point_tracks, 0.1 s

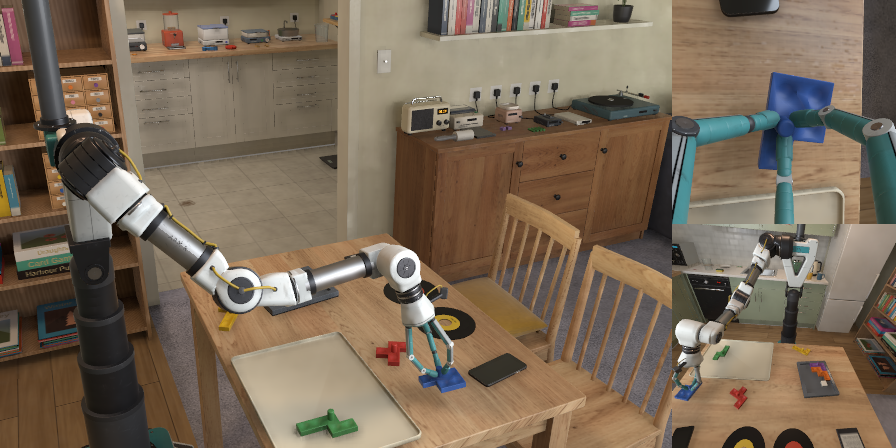R 245 347 1593, 36 88 31, -8 36 -93, 11, tips 0 -11 199, 10 6 199, -11 7 199. Base. Camera 1802, 0 -91 -41
0: (421.9, 326.4, 1.556)
1: (437.5, 364.8, 1.607)
2: (438.3, 372.1, 1.579)
3: (0.000, -0.011, 0.199)
4: (0.010, 0.006, 0.199)
5: (-0.011, 0.007, 0.199)
base: (0.000, 0.000, 0.000)

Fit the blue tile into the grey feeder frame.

0: (408.1, 315.6, 1.573)
1: (422.9, 353.1, 1.628)
2: (424.9, 357.5, 1.609)
3: (0.000, 0.002, 0.194)
4: (-0.007, -0.004, 0.191)
5: (0.006, -0.004, 0.191)
